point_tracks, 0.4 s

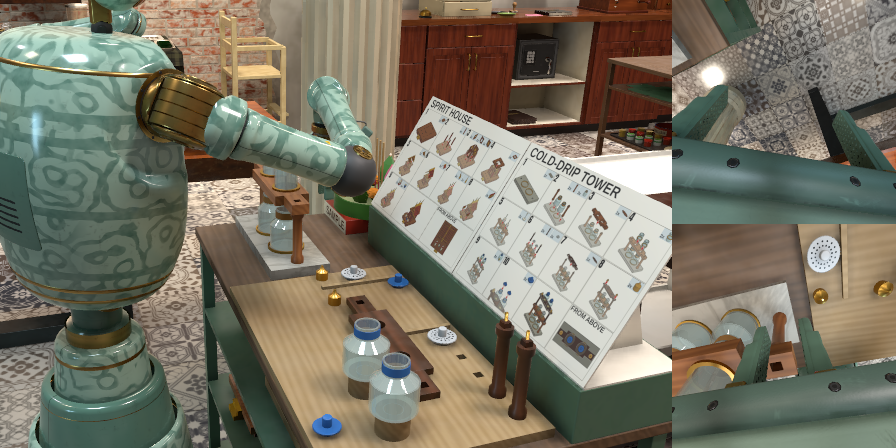R -22 -73 1693, -3 93 38, 33 36 -87, 31. L -506 -288 1914, -2 93 37, -96 -13 26, 110. Base. Camera 1520, 2 -93 -37
0: (326.4, 137.4, 1.647)
1: (321.3, 186.3, 1.715)
2: (328.7, 193.9, 1.670)
10: (128.6, 59.1, 1.870)
11: (109.5, 105.3, 1.932)
12: (155.6, 109.9, 1.897)
base: (0.000, 0.000, 0.000)

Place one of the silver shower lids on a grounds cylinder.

0: (344.6, 175.8, 1.638)
1: (339.1, 223.3, 1.706)
2: (347.1, 231.9, 1.662)
10: (128.6, 59.2, 1.870)
11: (109.4, 105.3, 1.932)
12: (155.6, 110.0, 1.897)
base: (0.000, 0.000, -0.001)
